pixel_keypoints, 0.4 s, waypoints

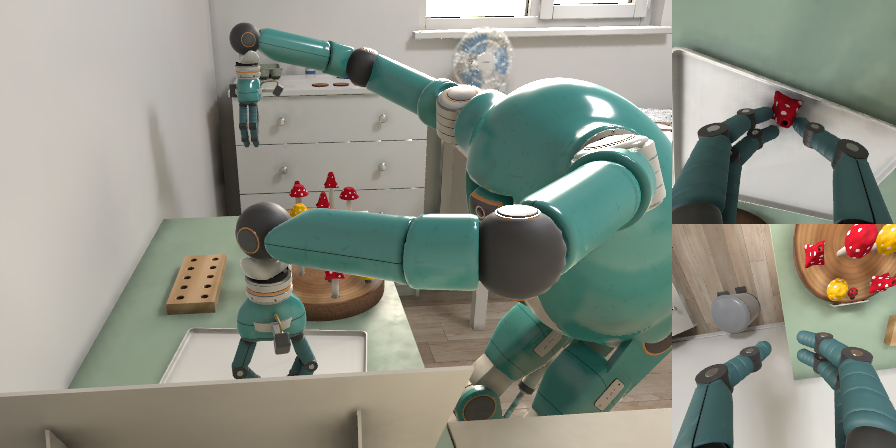R -205 -211 1418, 2 93 37, -3 37 -93, 28, tips 0 -23 146, 12 22 146, -12 22 146. L -82 226 794, 2 93 37, -97 11 -21, 18, tips 0 19 145, 12 -20 147, -12 -12 146. Base. Camera 528, -1 -93 -37

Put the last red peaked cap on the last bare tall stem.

R413298500418367502415375498t500499500i500500500m500500501 L435630500428746500451739499t500500500i500501500m500507500 B500500500
